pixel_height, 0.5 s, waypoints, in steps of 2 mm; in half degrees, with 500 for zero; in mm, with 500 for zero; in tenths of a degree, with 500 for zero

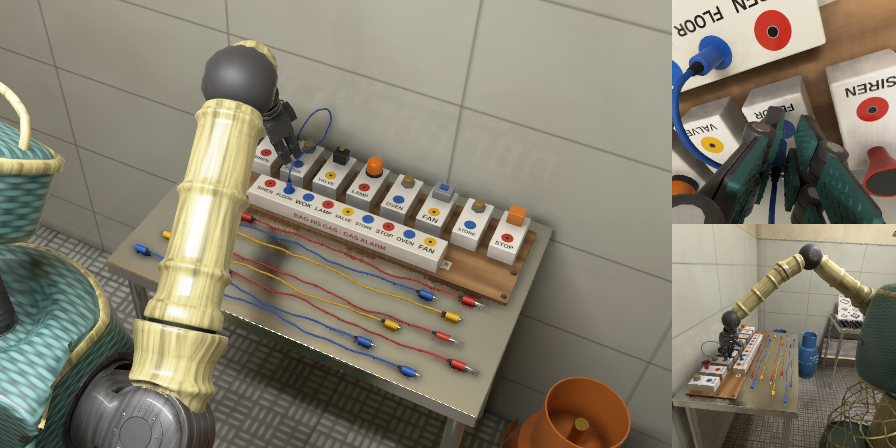R -66 1245 1416, 28 94 16, -48 -1 88, 12. Base. Camera 2198, 3 72 69, 100 -4 0

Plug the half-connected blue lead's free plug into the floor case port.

R288154471500500500488 B501500500
